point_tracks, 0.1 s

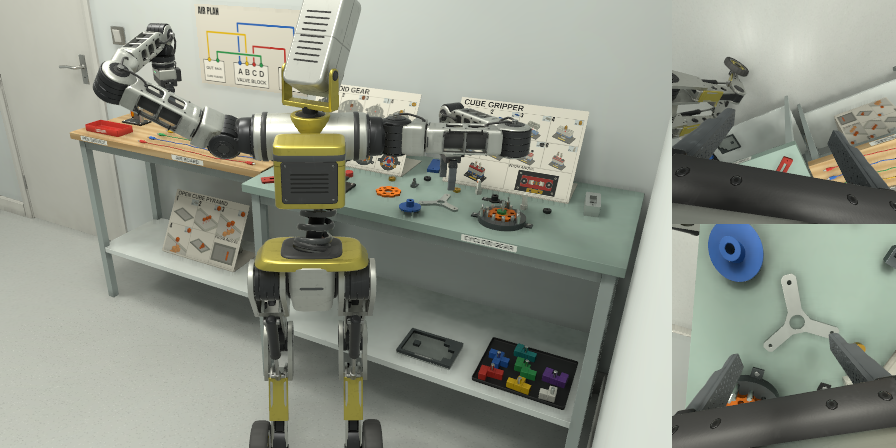R 344 -137 1876, 1 90 43, -6 -43 90, 102. L -494 -342 1787, 0 90 43, -43 -39 82, 110. Base. Camera 778, 0 -90 -43
0: (449.0, 141.5, 1.824)
1: (450.6, 186.0, 1.821)
2: (441.9, 171.7, 1.930)
10: (162.5, 65.7, 1.735)
11: (163.3, 101.9, 1.840)
12: (172.1, 112.3, 1.734)
base: (0.000, 0.000, 0.000)

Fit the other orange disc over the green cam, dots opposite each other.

0: (429.9, 138.9, 1.857)
1: (430.0, 182.7, 1.854)
2: (424.9, 168.7, 1.963)
